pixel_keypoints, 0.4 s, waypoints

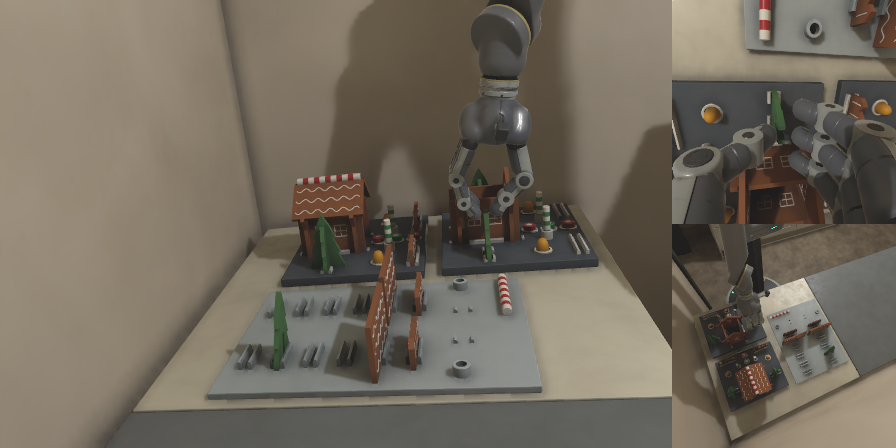R 248 -36 1098, -3 94 33, -99 -9 14, 15, tips 0 -20 176, 30 17 178, 0 18 178, -30 17 178. Base. Camera 446, -13 -94 -30

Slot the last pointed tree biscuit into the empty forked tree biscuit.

R624339450626453452607450452t500500500i500499500m500500500r500499500 B500500500
